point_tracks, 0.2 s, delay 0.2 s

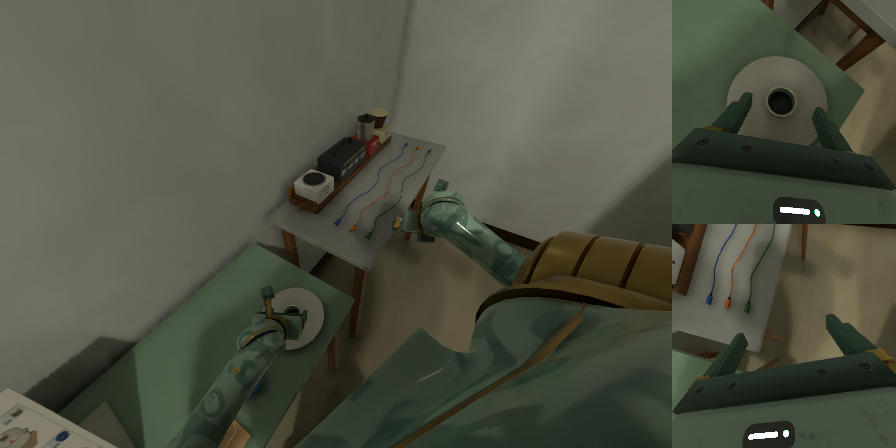R 223 13 669, 8 14 99, 99 8 -9, 110. L -134 249 672, 4 8 100, 100 4 -5, 84. Base. Head -38 45. Camera 730, 0 -71 -71
0: (428.6, 220.9, 0.551)
1: (391.7, 225.5, 0.675)
2: (439.9, 229.6, 0.663)
10: (274.0, 327.6, 0.552)
11: (305.4, 313.8, 0.669)
12: (268.2, 311.5, 0.674)
base: (0.000, 0.000, 0.000)
head: (-0.663, 0.785)

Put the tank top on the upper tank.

0: (428.7, 220.8, 0.552)
1: (391.8, 225.5, 0.676)
2: (439.9, 229.6, 0.664)
10: (278.8, 325.3, 0.594)
11: (307.5, 312.7, 0.711)
12: (272.5, 310.6, 0.716)
